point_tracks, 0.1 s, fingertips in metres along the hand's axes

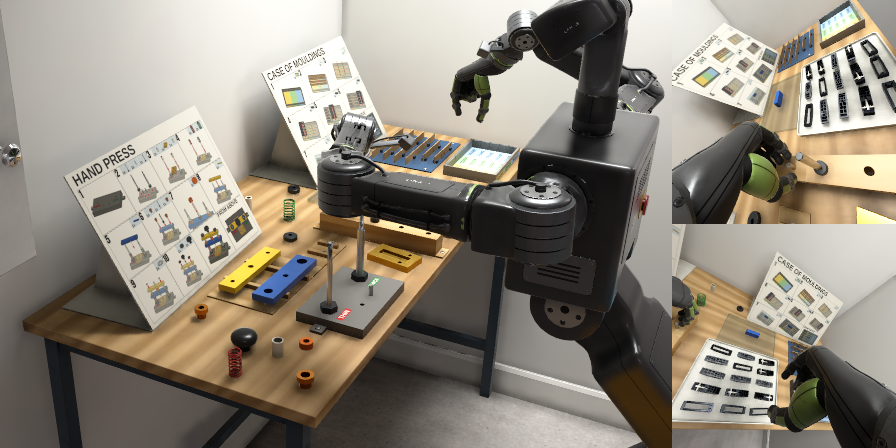R 289 -241 1893, -3 91 42, -69 -32 64, 27, tips 15 18 125, 15 76 126, 7 44 74, -10 40 66, -21 39 60. L 40 -44 1836, -3 90 43, 8 43 -90, 20, tips 15 -30 124, 21 -64 125, 4 -64 125, -13 -65 122, -27 -67 110. Base. Camera 828, 2 -90 -43
0: (473.4, 57.3, 1.842)
1: (476.9, 114.5, 1.878)
2: (459.8, 109.3, 1.908)
3 thumb: (0.015, 0.018, 0.125)
4 index: (0.015, 0.076, 0.126)
5 middle: (0.007, 0.044, 0.074)
6 ring: (-0.010, 0.040, 0.066)
7 little: (-0.021, 0.039, 0.060)
10: (356.5, 148.6, 1.784)
11: (355.1, 206.1, 1.818)
12: (353.3, 198.4, 1.854)
13 thumb: (0.015, -0.030, 0.124)
14 index: (0.021, -0.064, 0.125)
15 middle: (0.004, -0.064, 0.125)
16 ring: (-0.013, -0.065, 0.122)
17 little: (-0.027, -0.067, 0.110)
base: (0.000, 0.000, 0.000)

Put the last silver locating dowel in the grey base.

0: (473.3, 57.8, 1.842)
1: (476.8, 114.9, 1.878)
2: (459.6, 109.7, 1.908)
3 thumb: (0.016, 0.018, 0.125)
5 middle: (0.006, 0.044, 0.074)
6 ring: (-0.010, 0.040, 0.065)
7 little: (-0.021, 0.039, 0.059)
10: (356.1, 154.5, 1.789)
11: (354.7, 211.7, 1.822)
12: (352.9, 203.9, 1.858)
14 index: (0.021, -0.065, 0.125)
15 middle: (0.004, -0.065, 0.126)
17 little: (-0.028, -0.066, 0.110)
